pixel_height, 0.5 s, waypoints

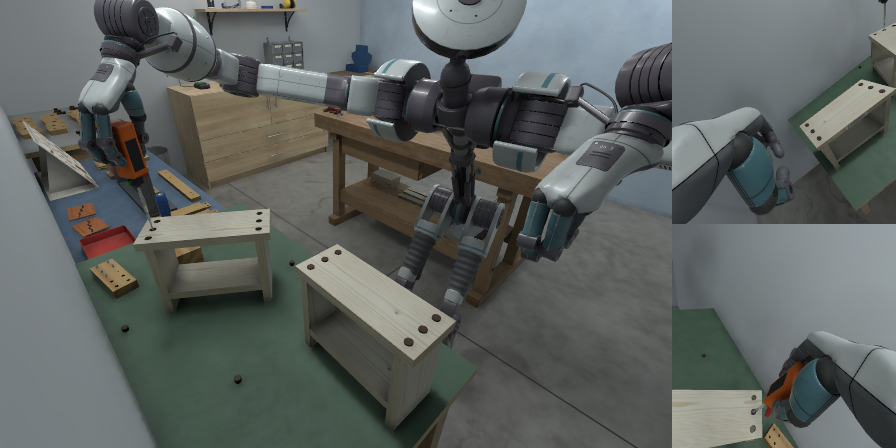R -416 244 661, 0 100 4, -32 3 -95, 36, tips 22 31 153, 30 88 154, 6 88 154. L 292 292 386, 0 100 0, 81 0 58, 6, tips 24 -39 133, 26 -78 136, 9 -54 93. Base. Camera 646, 0 53 85, 100 0 0

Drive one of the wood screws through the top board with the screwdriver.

R130157389500500500485t502522494i500487497m501491497 L544252355500500500499t500500500i499500500m500500500 B500500500
